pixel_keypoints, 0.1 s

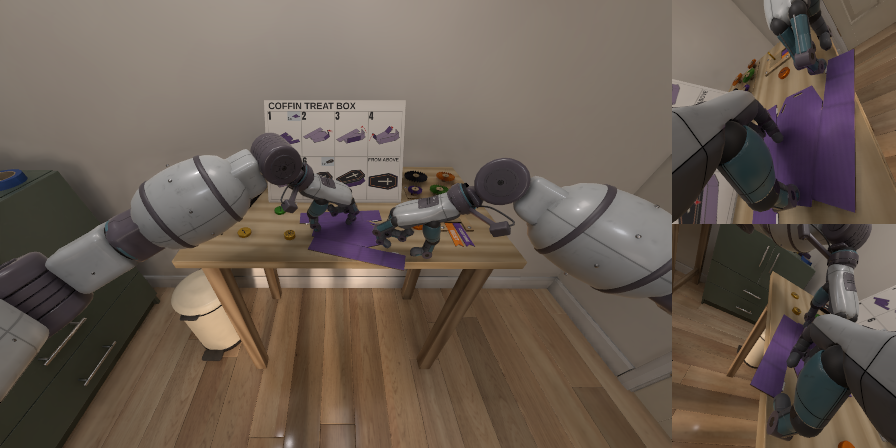R 153 63 585, -14 73 67, -95 -29 11, 27, tips 24 25 133, 25 91 135, 8 54 93. L -7 -1 662, -2 63 78, -95 24 -22, 45, tips 17 -14 152, 21 -104 154, 8 -54 93. Base. Head 0 40. Camera 445, 0 -77 -64

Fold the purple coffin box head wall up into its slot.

R579485503572546502550535504t500500500i500500500m500500500 L497457518486507516506500513t500499501i503503501m500500499 B500500500 E499500
